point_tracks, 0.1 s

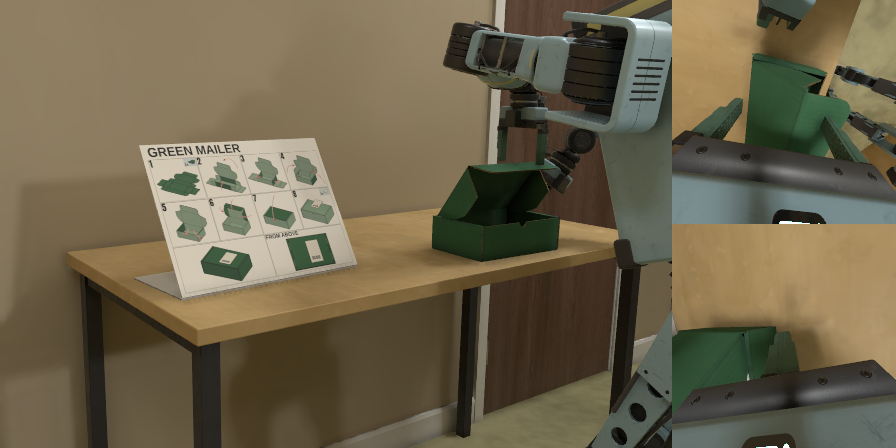R 502 -45 1929, -56 81 17, 65 30 69, 0. L 443 -159 1788, -2 98 18, 56 16 -82, 110. Base. Camera 379, 1 -98 -18
0: (556.8, 167.5, 1.908)
1: (526.6, 204.4, 1.922)
2: (530.3, 206.8, 1.936)
10: (522.7, 106.5, 1.767)
11: (540.6, 159.4, 1.735)
12: (499.7, 154.8, 1.841)
base: (0.000, 0.000, 0.000)

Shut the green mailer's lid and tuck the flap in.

0: (545.9, 168.3, 1.932)
1: (518.0, 205.3, 1.932)
2: (521.6, 208.4, 1.945)
10: (524.0, 108.7, 1.763)
11: (541.7, 161.7, 1.732)
12: (500.8, 156.9, 1.838)
